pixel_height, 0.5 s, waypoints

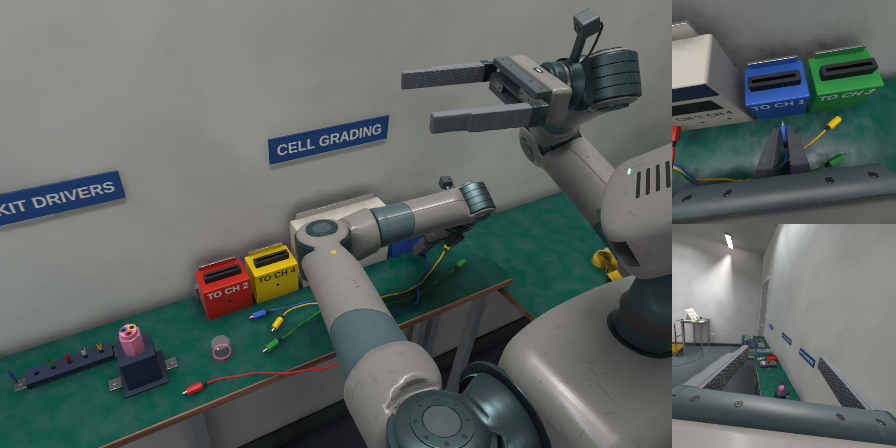R 122 240 587, -99 7 -14, -14 0 99, 128. L 239 767 908, -23 87 44, 89 0 46, 14. Camera 820, 2 61 79, 100 -3 0

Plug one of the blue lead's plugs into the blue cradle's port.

R423098580500500500500 L419247053500500500486
